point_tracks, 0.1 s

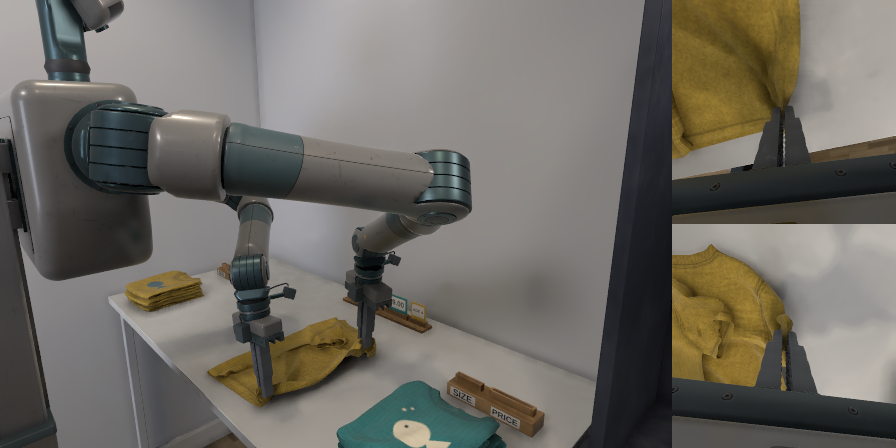R 70 285 1056, -3 95 32, 51 29 -81, 6. L -151 355 927, 11 99 13, 66 3 -75, 4. Base. Camera 582, -2 -97 -22
0: (366.3, 295.5, 1.018)
1: (360.6, 336.7, 1.066)
2: (366.7, 342.1, 1.045)
10: (257.4, 335.2, 0.911)
11: (267.8, 390.1, 0.918)
12: (261.8, 386.6, 0.936)
base: (0.000, 0.000, 0.000)

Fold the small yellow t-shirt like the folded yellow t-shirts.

0: (360.0, 286.1, 1.027)
1: (352.4, 325.6, 1.081)
2: (359.2, 331.2, 1.061)
10: (252.0, 329.2, 0.924)
11: (264.4, 384.2, 0.923)
12: (258.1, 381.3, 0.943)
